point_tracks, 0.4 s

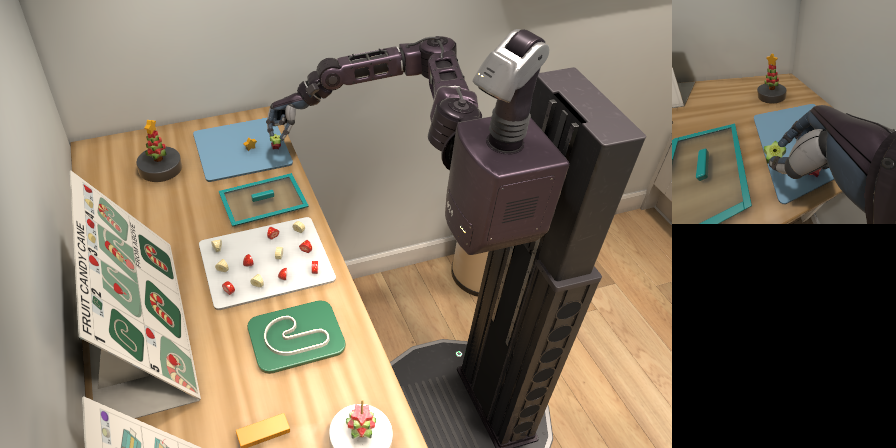R -147 -224 1669, -24 95 18, -92 -28 28, 7, tips 13 26 104, 13 53 105, 6 38 53, -8 35 48, -18 34 43. Base. Camera 1968, 0 -71 -70
0: (287.0, 86.4, 1.647)
1: (281.1, 135.1, 1.665)
2: (271.6, 132.5, 1.673)
3: (0.013, 0.026, 0.104)
4: (0.013, 0.053, 0.105)
5: (0.006, 0.038, 0.053)
6: (-0.008, 0.035, 0.048)
7: (-0.018, 0.034, 0.043)
base: (0.000, 0.000, 0.000)

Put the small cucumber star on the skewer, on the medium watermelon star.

0: (280.5, 98.2, 1.559)
1: (276.7, 149.6, 1.577)
2: (268.8, 148.1, 1.581)
3: (0.014, 0.037, 0.101)
4: (0.015, 0.041, 0.101)
6: (-0.008, 0.035, 0.047)
